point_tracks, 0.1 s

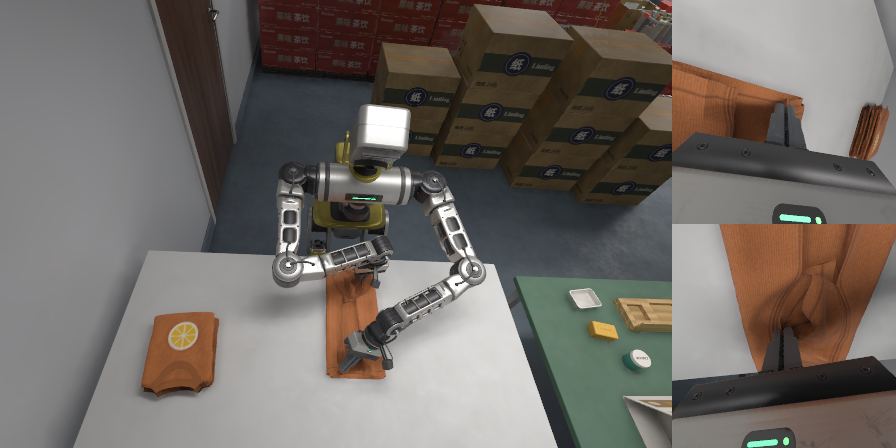R 89 189 1212, -23 56 80, -94 7 -32, 3. L 26 426 1030, -59 74 32, -76 -38 -52, 2. Base. Camera 1892, 10 -61 -78
0: (371.0, 260.5, 1.116)
1: (363.3, 276.2, 1.215)
2: (357.3, 277.0, 1.208)
10: (368.7, 340.2, 0.992)
11: (340.8, 364.8, 1.024)
12: (346.4, 366.0, 1.036)
base: (0.000, 0.000, 0.000)

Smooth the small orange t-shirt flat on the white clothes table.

0: (371.1, 260.5, 1.116)
1: (364.1, 276.1, 1.216)
2: (356.5, 277.1, 1.207)
10: (368.5, 339.9, 0.992)
11: (338.7, 364.1, 1.021)
12: (348.0, 366.1, 1.041)
